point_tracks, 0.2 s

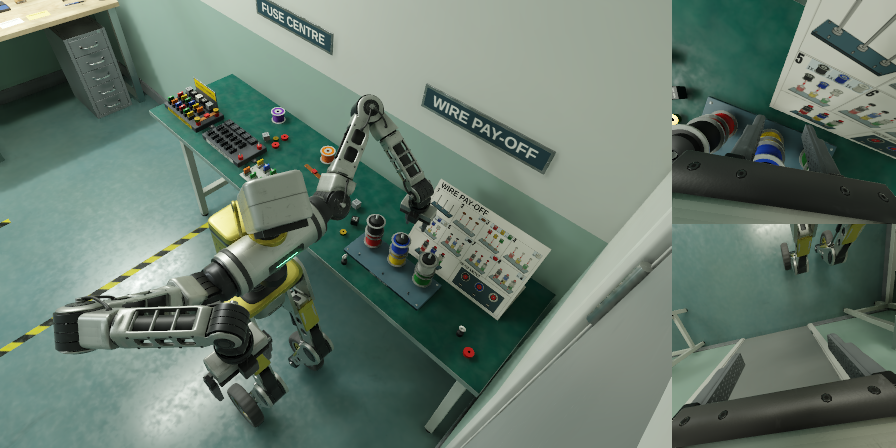R -187 302 884, -4 64 77, 71 -52 48, 110. L 278 0 1519, 8 49 87, 82 46 -34, 50. Base. Camera 1315, 4 -64 -77
0: (234.6, 347.1, 0.792)
1: (215.5, 395.1, 0.853)
2: (267.5, 351.0, 0.915)
10: (417.9, 204.8, 1.415)
11: (424.0, 227.8, 1.507)
12: (406.3, 218.5, 1.530)
base: (0.000, 0.000, 0.000)

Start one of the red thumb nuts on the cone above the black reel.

0: (234.3, 346.7, 0.793)
1: (215.2, 394.8, 0.853)
2: (267.3, 350.7, 0.915)
10: (417.7, 204.7, 1.415)
11: (423.9, 227.7, 1.507)
12: (406.1, 218.4, 1.531)
base: (-0.025, 0.000, -0.002)
